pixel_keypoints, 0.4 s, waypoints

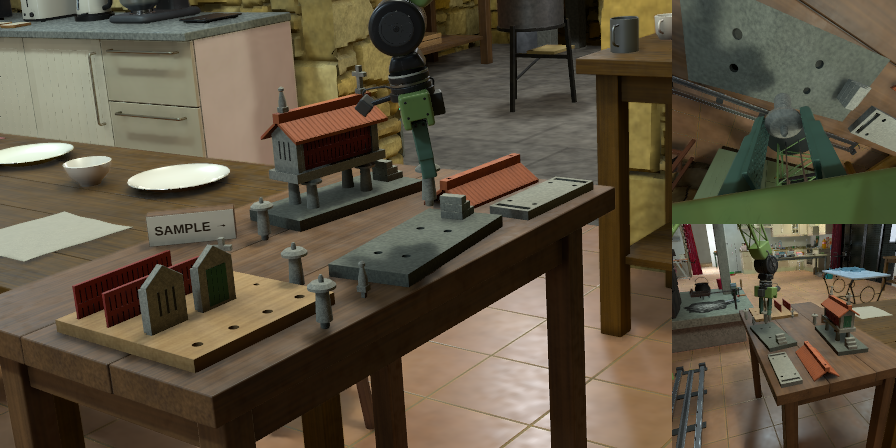R 149 -80 1791, 22 94 27, 0 -27 96, 38. Base. Camera 548, -8 -96 -28

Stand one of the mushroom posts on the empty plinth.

R593349529609459532607448526 B500500500
